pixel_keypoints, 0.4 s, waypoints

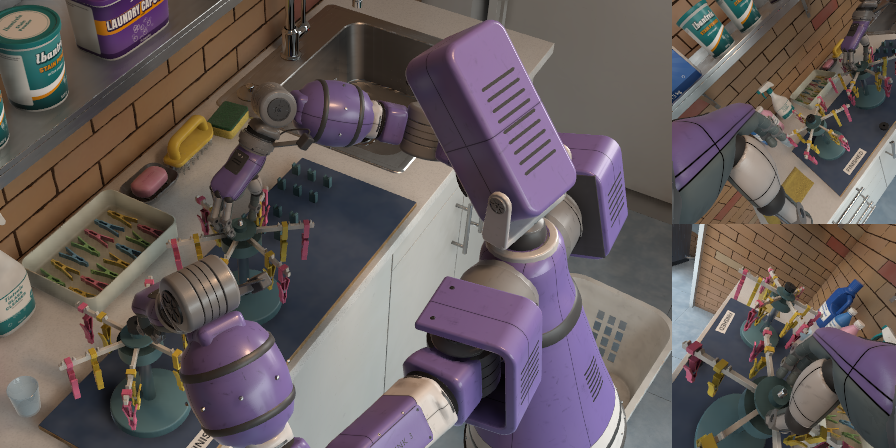R -172 -4 1851, 0 76 65, -70 46 -54, 41, tips 15 19 124, 24 74 125, 6 75 126, -10 42 61. L -205 156 1340, -1 73 68, 62 54 -57, 90, tips 15 6 124, 23 -99 125, 6 -99 125, -10 -40 66. Base. Camera 1477, 1 -73 -68

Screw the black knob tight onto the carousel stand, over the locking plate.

R400412497417479498390504497t500499500i500501500m500501500r500499505 L333583500366720499319640501t500500500i500500500m500500501r500500500 B500500500
